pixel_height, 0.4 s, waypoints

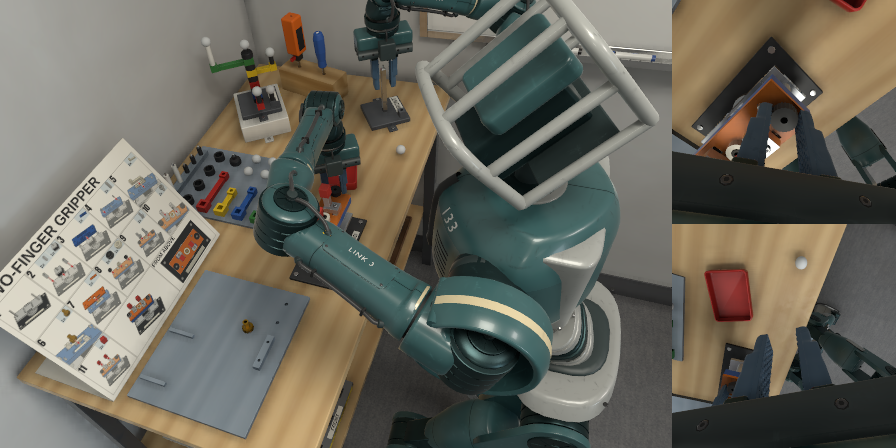R 34 675 989, -1 100 0, 99 1 17, 24. L -85 806 808, -1 100 0, 98 1 21, 24. Base. Camera 931, -8 75 66, 99 10 0

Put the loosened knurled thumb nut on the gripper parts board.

R383080256 L334186129500479500496
